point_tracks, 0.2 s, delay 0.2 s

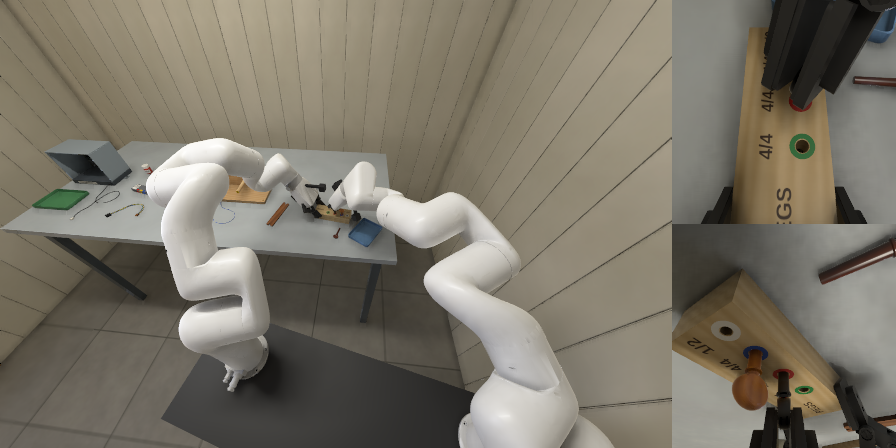R -3 -79 922, -35 29 89, -75 48 -45, 7. L -76 -66 984, 59 65 47, -25 71 -66, 55. Camera 706, 0 -68 -73
0: (345.7, 191.8, 0.815)
1: (336.8, 202.4, 0.928)
2: (331.9, 205.3, 0.916)
10: (299.4, 188.2, 0.927)
11: (315.0, 213.8, 0.959)
12: (320.2, 202.4, 1.008)

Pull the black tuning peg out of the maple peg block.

0: (345.5, 181.2, 0.779)
1: (335.9, 193.7, 0.891)
2: (332.0, 195.7, 0.882)
10: (299.4, 189.0, 0.929)
11: (315.5, 213.3, 0.967)
12: (319.5, 204.2, 1.006)
